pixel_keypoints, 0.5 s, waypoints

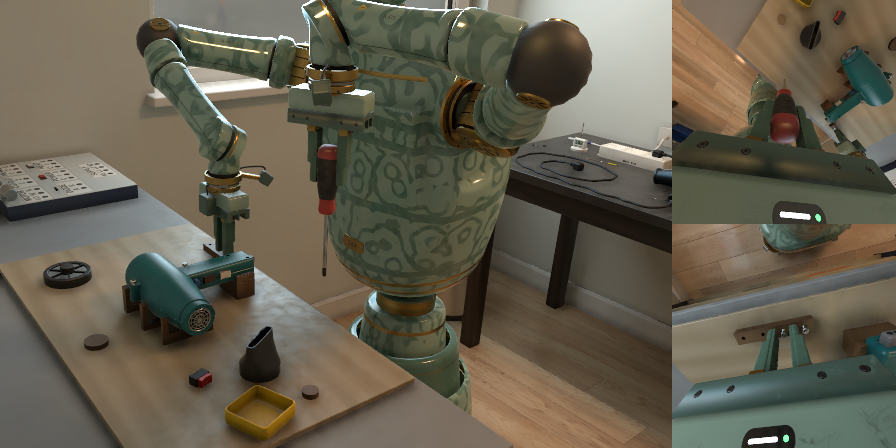R -217 45 1319, -4 93 37, 63 32 -71, 17. L -11 -71 964, -4 93 37, -93 -17 33, 29. Base. Camera 586, 4 -93 -37

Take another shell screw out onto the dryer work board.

R383428480381512482389521481 L495299500485423495498426505
